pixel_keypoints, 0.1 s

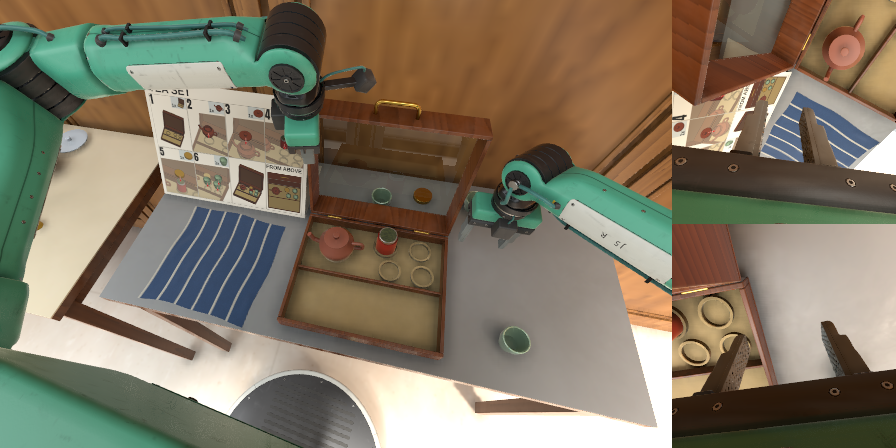R 308 31 650, 1 53 85, 98 18 -13, 71. L -49 -136 554, 1 30 95, 3 95 -30, 32. Base. Camera 1507, -2 -52 -85

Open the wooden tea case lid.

R685464537635507531679519531 L496289471497378483498342477 B500500500
